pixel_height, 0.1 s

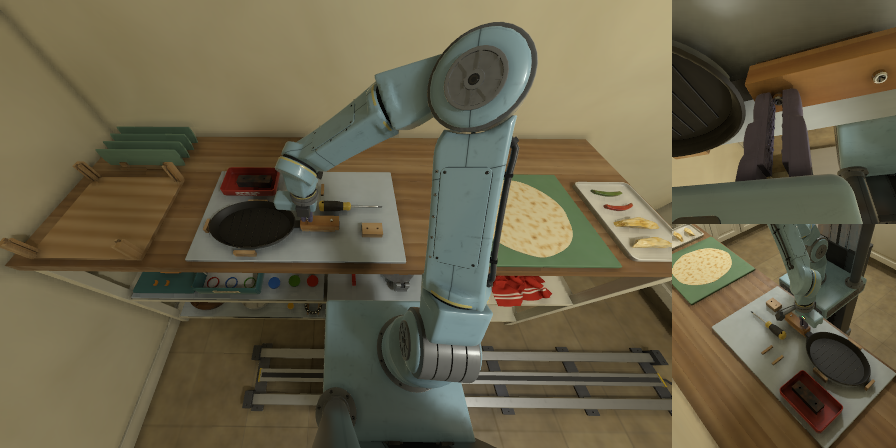R -79 518 368, 0 100 0, 100 0 -8, 8. Camera 590, 0 83 56, 100 0 0

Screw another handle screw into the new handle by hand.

R307217071500555500492
